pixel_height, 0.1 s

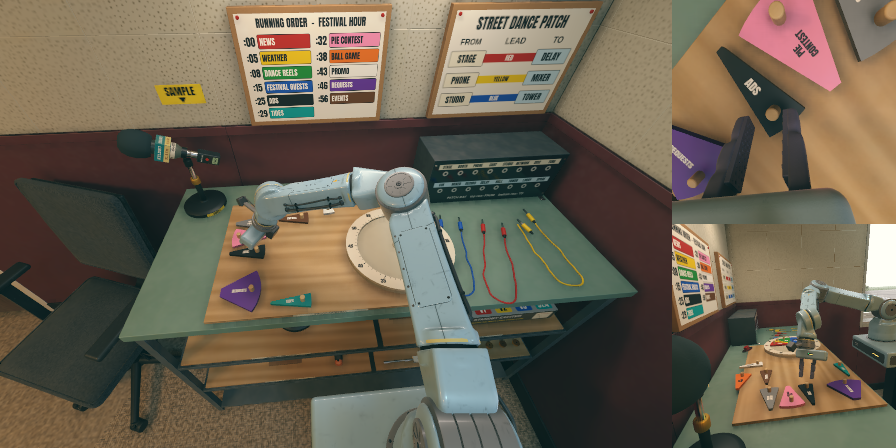R -236 632 576, -39 90 17, 42 1 91, 28. Camera 702, 0 71 71, 100 0 0

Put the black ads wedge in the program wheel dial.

R257238064
